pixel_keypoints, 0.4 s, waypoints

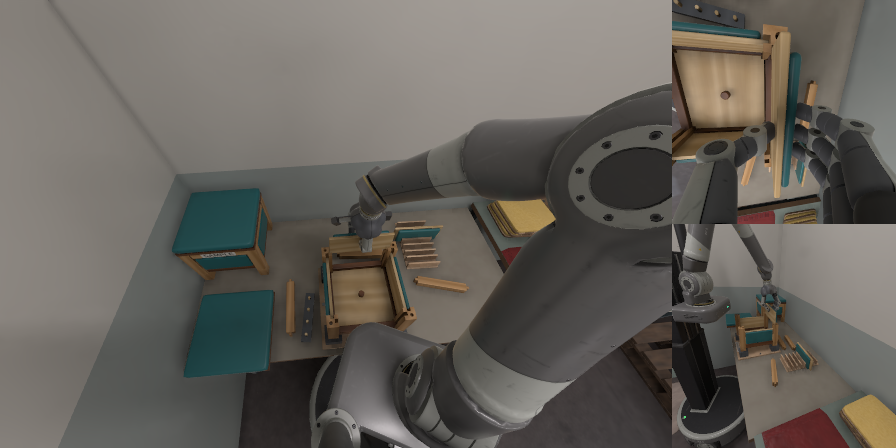R 85 39 775, -3 42 91, -10 -90 42, 18, tips 0 -22 175, 30 20 177, 0 20 178, -30 20 177. Base. Head 19 55. Camera 963, 0 -58 -81

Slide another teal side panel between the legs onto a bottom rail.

R527509566523533561522524552t500526488i500487495m500487495r500486495 B500500500
